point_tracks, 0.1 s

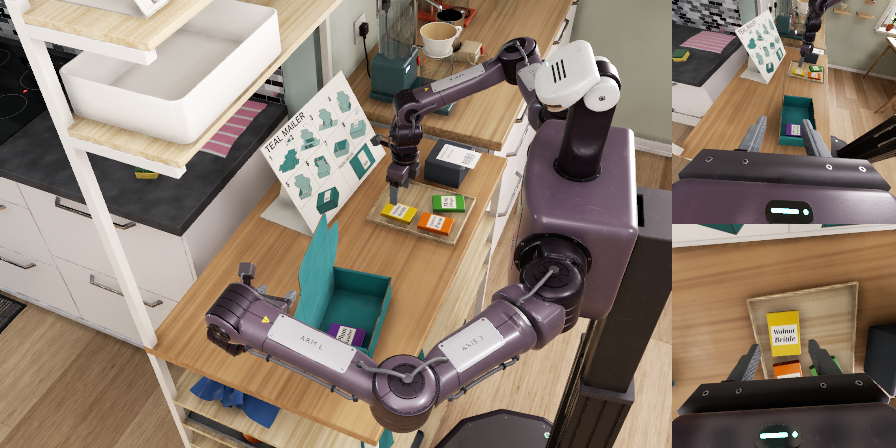R 177 -88 1920, -2 69 72, 48 -62 61, 69. L -115 136 1340, 27 -20 94, 96 15 -24, 50. Base. Camera 1374, -5 -71 -70
0: (402.6, 158.2, 1.833)
1: (391.9, 200.9, 1.892)
2: (405.6, 181.7, 1.947)
10: (251.7, 313.0, 1.227)
11: (292.7, 296.5, 1.331)
12: (258.7, 290.1, 1.348)
base: (0.000, 0.000, 0.000)

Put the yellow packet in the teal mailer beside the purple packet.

0: (402.4, 161.8, 1.841)
1: (391.8, 204.2, 1.900)
2: (405.3, 184.9, 1.954)
10: (251.5, 313.3, 1.227)
11: (292.5, 296.7, 1.331)
12: (258.6, 290.3, 1.348)
